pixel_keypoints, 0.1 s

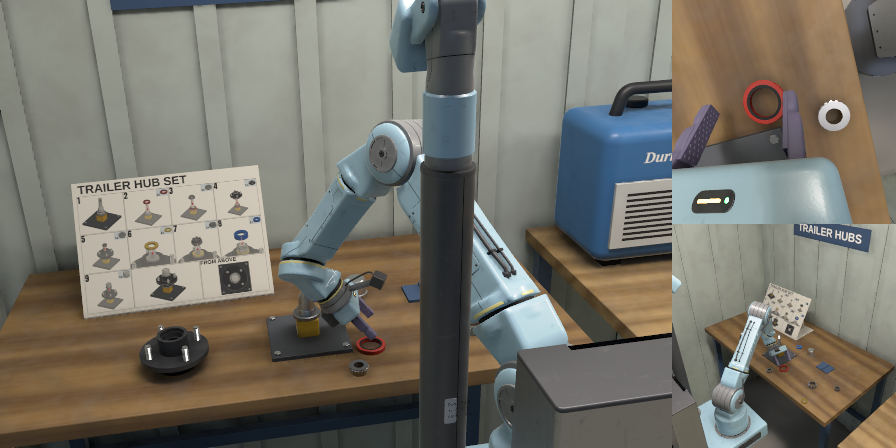R 65 206 1383, 65 69 32, 3 39 -92, 72. Base. Camera 791, -4 -92 -39

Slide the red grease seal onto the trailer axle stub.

R493612507 B500500500
